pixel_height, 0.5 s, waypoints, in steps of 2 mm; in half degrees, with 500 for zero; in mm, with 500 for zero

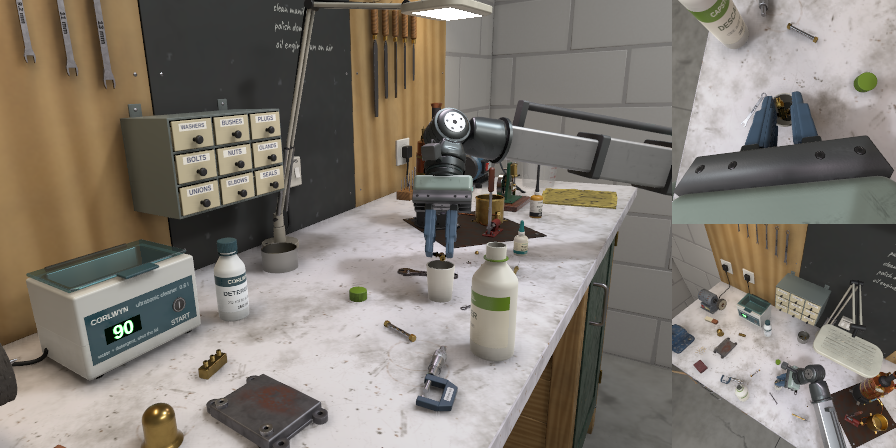R 157 258 755, -16 80 -58, -96 0 27, 21. Camera 1244, -1 27 96, 100 4 0

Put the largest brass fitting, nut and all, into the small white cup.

R438252489500500500511
